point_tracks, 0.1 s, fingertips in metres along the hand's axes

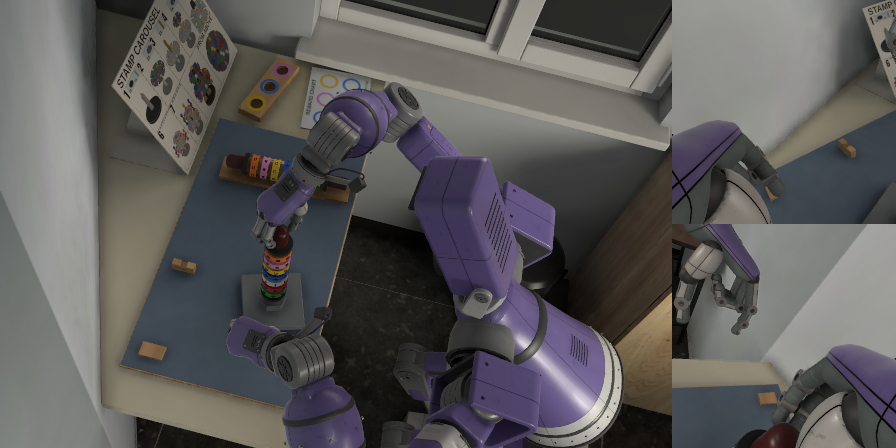R -101 17 1442, -11 52 85, -80 45 -38, 35, tips 14 22 124, 24 72 125, 6 72 125, -10 40 64. L -138 200 1388, 1 23 97, 93 35 -9, 38, tips 15 -11 124, 15 -83 125, 6 -44 74, -10 -40 66. Base. Camera 1539, 12 -53 -84
0: (283.4, 195.9, 1.340)
1: (292.2, 225.2, 1.452)
2: (267.4, 238.9, 1.431)
3 thumb: (0.014, 0.022, 0.124)
4 index: (0.024, 0.072, 0.125)
5 middle: (0.006, 0.072, 0.125)
6 ring: (-0.010, 0.040, 0.064)
10: (249.3, 330.1, 1.271)
11: (272.3, 342.4, 1.385)
12: (242.1, 330.5, 1.391)
13 thumb: (0.015, -0.011, 0.124)
14 index: (0.015, -0.083, 0.125)
15 middle: (0.006, -0.044, 0.074)
16 ring: (-0.010, -0.040, 0.066)
base: (0.000, 0.000, 0.000)

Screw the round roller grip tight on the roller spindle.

0: (283.1, 195.7, 1.340)
1: (286.1, 222.7, 1.454)
2: (272.2, 241.8, 1.429)
3 thumb: (0.015, 0.027, 0.124)
4 index: (0.024, 0.068, 0.125)
5 middle: (0.006, 0.066, 0.125)
6 ring: (-0.010, 0.040, 0.066)
10: (249.1, 330.1, 1.271)
11: (272.0, 342.5, 1.386)
12: (242.0, 330.6, 1.391)
15 middle: (0.006, -0.044, 0.073)
